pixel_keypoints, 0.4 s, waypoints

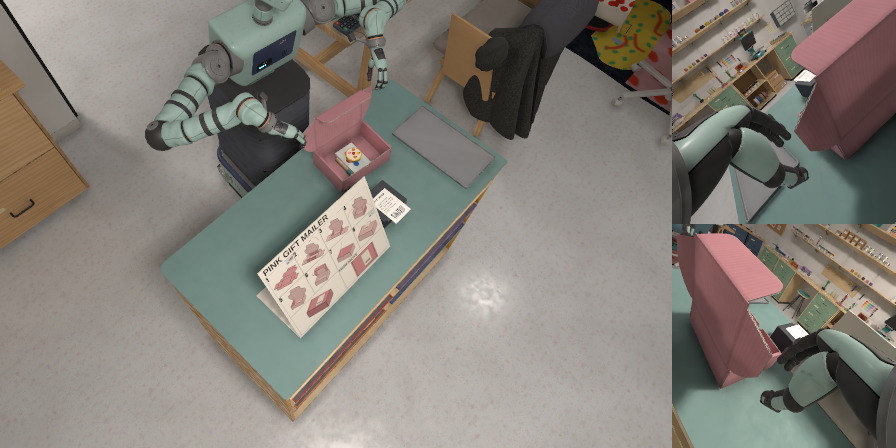R -134 -265 1515, 17 29 94, 92 29 -25, 39, tips 12 14 104, 18 65 105, 3 65 105. L 132 -494 1651, -17 65 74, -52 -70 49, 40, tips 13 -13 105, 18 -65 106, 3 -65 105. Base. Camera 2239, 5 -46 -89

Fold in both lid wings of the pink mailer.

R447348500448373501468380499t500500500i500500500m500499500 L545242500531280502542297499t500500500i500500500m500500500 B500500500
